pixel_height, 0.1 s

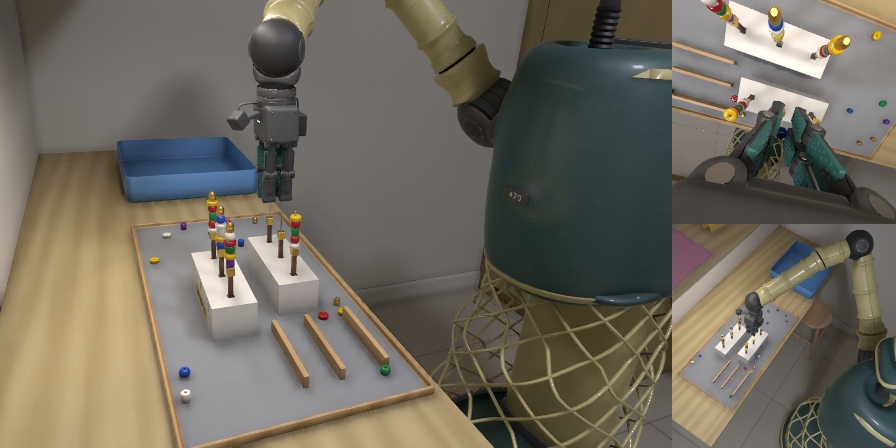R -86 301 877, 0 100 0, -40 0 92, 14. Camera 499, 2 38 93, 100 -6 0

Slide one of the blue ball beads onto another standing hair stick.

R274189195500500500486
